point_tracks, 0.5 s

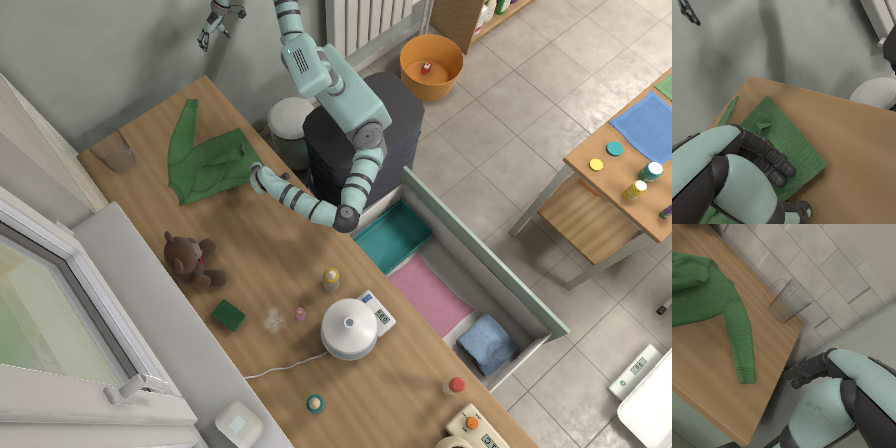R -424 -646 1788, 2 38 93, -82 54 -20, 81, tips 13 -10 103, 18 89 104, 3 90 105. L -272 -169 1811, -2 32 95, 51 82 -26, 24, tips 13 -21 104, 18 -58 105, 3 -58 105. Base. Camera 1883, -1 -38 -93
0: (207.0, 15.3, 1.677)
1: (227.8, 34.4, 1.798)
2: (203.1, 47.5, 1.778)
3: (0.013, -0.010, 0.103)
4: (0.018, 0.089, 0.104)
5: (0.003, 0.090, 0.105)
10: (254.9, 161.6, 1.697)
11: (262.3, 181.0, 1.805)
12: (256.5, 171.1, 1.817)
13: (0.013, -0.021, 0.104)
14: (0.018, -0.058, 0.105)
15: (0.003, -0.058, 0.105)
base: (0.000, 0.000, 0.000)

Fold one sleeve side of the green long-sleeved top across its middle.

0: (207.0, 15.3, 1.677)
1: (227.8, 34.4, 1.798)
2: (203.2, 47.5, 1.778)
10: (255.0, 161.7, 1.698)
11: (261.6, 179.9, 1.808)
12: (257.2, 172.4, 1.817)
13: (0.013, -0.025, 0.104)
14: (0.018, -0.051, 0.105)
15: (0.003, -0.050, 0.105)
